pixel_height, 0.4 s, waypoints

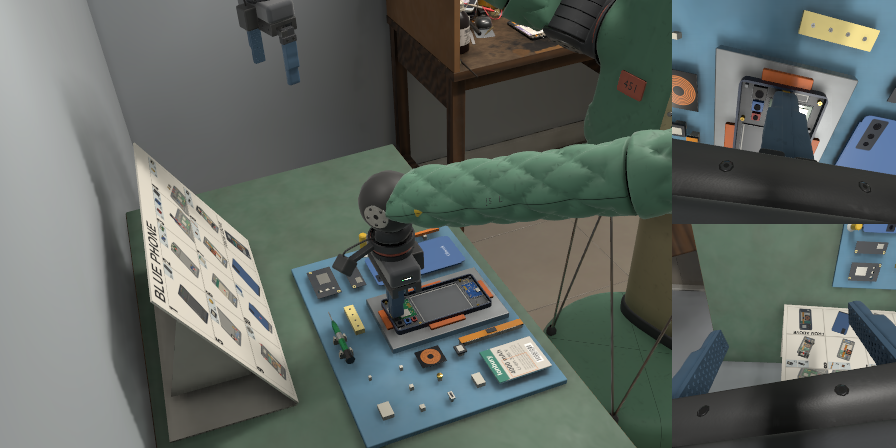R -153 486 1114, 0 100 0, 55 0 -84, 110. L 17 786 818, 0 100 -1, -30 0 95, 0. Camera 829, -6 60 80, 99 10 0

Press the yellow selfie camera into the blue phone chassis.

R274065343500500500500 L396310034500500500501
